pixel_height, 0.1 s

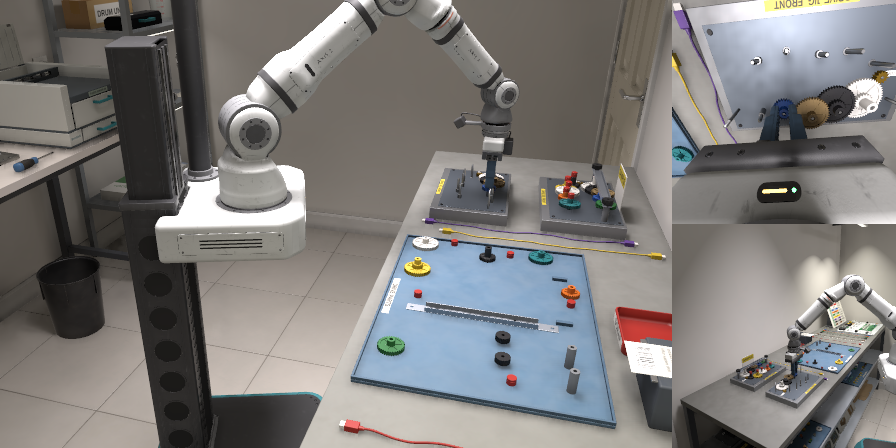R 382 543 1424, 0 100 0, 28 0 96, 13. Base. Camera 615, 0 42 91, 100 0 0

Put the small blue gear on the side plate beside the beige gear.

R489181072500500500514 B500500500
